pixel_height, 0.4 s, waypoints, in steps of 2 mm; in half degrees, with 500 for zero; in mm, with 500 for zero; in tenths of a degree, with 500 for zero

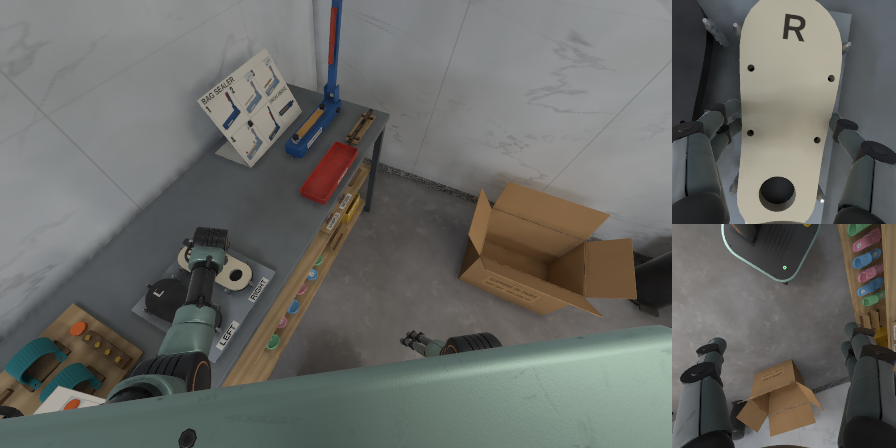R 221 722 73, -1 100 6, -63 -5 77, 126, tips 0 -75 146, 12 74 147, -12 74 147. L -381 798 361, -35 92 16, 39 -2 92, 93, tips 0 57 146, 12 -54 147, -12 -53 147. Base. Camera 1649, 0 84 54, 100 0 0

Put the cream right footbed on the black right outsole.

R429363463500499500500i500500500m500500500 L213264425500500500509t500505500i500495500m500495500 B500500500
